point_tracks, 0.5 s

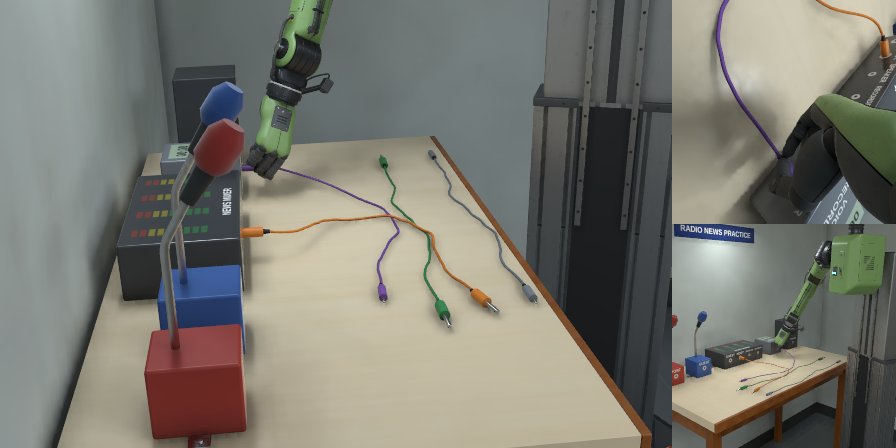R -145 -101 1632, -51 59 62, 10 76 -64, 0, tips 19 36 106, 19 54 104, 6 44 71, -10 41 63. Base. Camera 1361, -3 -92 -38
0: (287.7, 125.3, 1.558)
1: (256.3, 164.4, 1.639)
2: (256.8, 172.2, 1.626)
3: (0.019, 0.036, 0.106)
4: (0.019, 0.054, 0.104)
5: (0.006, 0.044, 0.071)
6: (-0.010, 0.041, 0.063)
base: (0.000, 0.000, 0.000)

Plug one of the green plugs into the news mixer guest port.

0: (291.3, 126.0, 1.559)
1: (259.5, 162.7, 1.643)
2: (260.3, 174.2, 1.625)
3: (0.017, 0.030, 0.107)
4: (0.017, 0.064, 0.108)
5: (0.006, 0.044, 0.074)
6: (-0.010, 0.040, 0.067)
